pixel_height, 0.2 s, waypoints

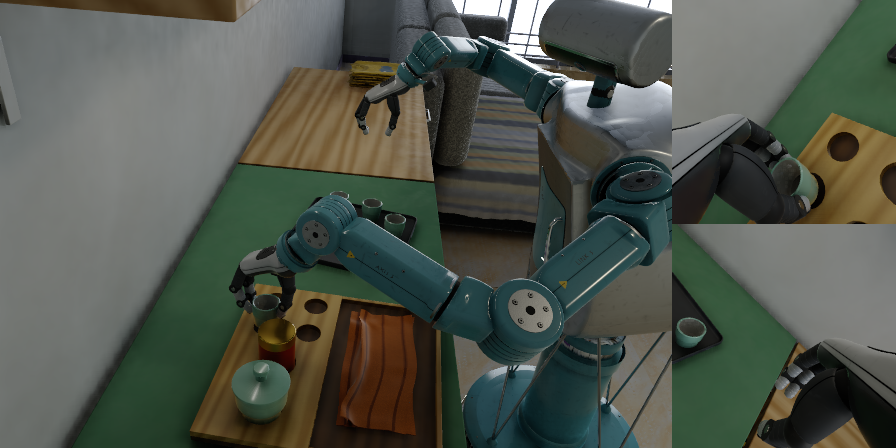R 133 508 1280, 0 100 0, -100 0 10, 39, tips 15 20 125, 21 74 125, 4 74 125. L -79 592 696, 0 100 0, 93 0 -38, 35, tips 15 -20 124, 21 -71 126, 4 -70 125. Base. Camera 659, 3 52 85, 100 -6 0

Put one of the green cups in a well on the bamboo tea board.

R376129151500500500499t500500500i500499500m500500500 L264307062500500500485t502476494i499517496m500507498 B500500500
